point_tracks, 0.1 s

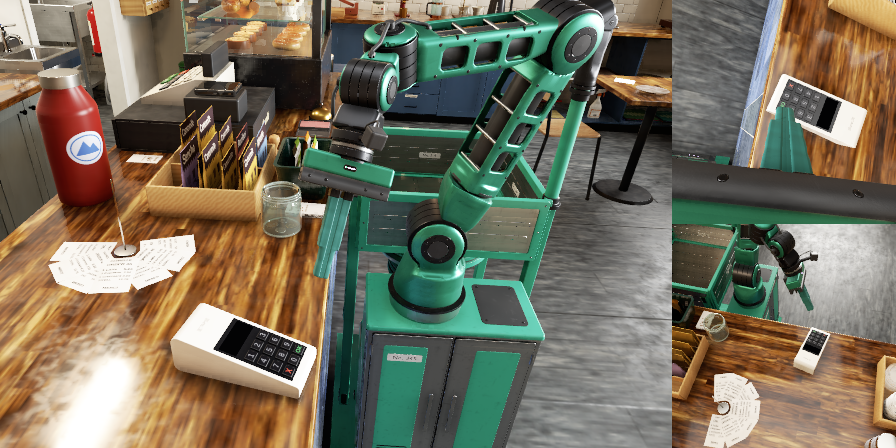R -20 66 738, -24 97 6, -96 -23 -16, 0. Camera 587, 4 -86 -50
0: (341.1, 188.6, 0.731)
1: (327.6, 269.3, 0.739)
2: (314.5, 266.3, 0.736)

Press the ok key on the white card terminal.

0: (337.6, 217.0, 0.722)
1: (326.0, 298.0, 0.734)
2: (312.7, 295.5, 0.731)
